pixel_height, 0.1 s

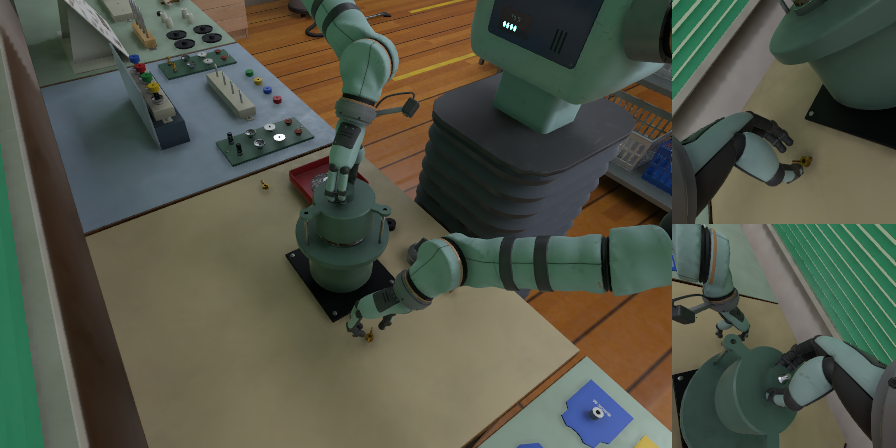R 23 462 515, 0 100 1, -46 1 -89, 27, tips 12 20 104, 20 59 105, 5 60 105. L 72 644 362, 0 100 0, 98 0 19, 26, tips 13 -20 104, 20 -59 105, 5 -59 105. Base. Camera 686, 1 73 69, 100 -2 0

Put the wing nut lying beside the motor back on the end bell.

R344189224500500500485t501526491i498487496m500486495 L370326042500500500501t500500500i500500500m500500500 B500500500
